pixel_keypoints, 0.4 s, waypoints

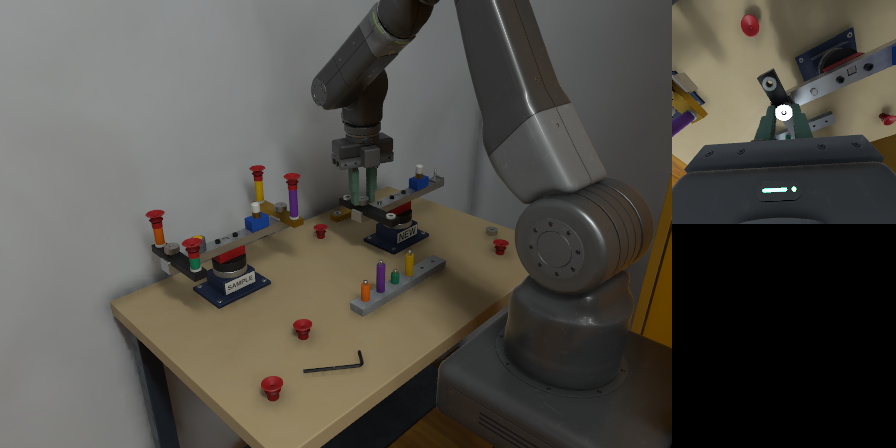R 53 -54 1113, 3 90 44, 92 -19 33, 23. Base. Camera 1380, -2 -90 -44

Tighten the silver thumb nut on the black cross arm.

R525372500520458507530458494 B500500500
